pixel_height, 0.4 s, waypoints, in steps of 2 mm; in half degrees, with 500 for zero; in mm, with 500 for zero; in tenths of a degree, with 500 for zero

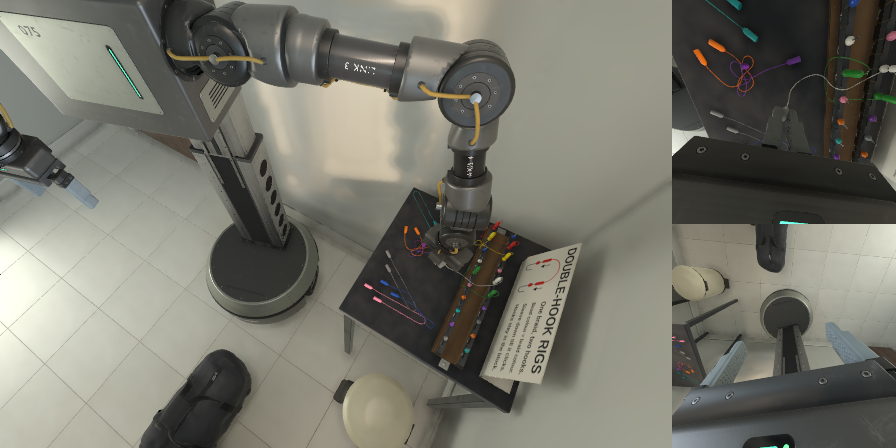R -532 501 355, 0 100 0, -97 0 25, 110. L 257 821 347, 7 100 5, 63 -1 -78, 8. Base. Camera 1689, -2 87 49, 100 3 0

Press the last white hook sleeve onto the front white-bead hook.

R062194594 L448252443518540468497
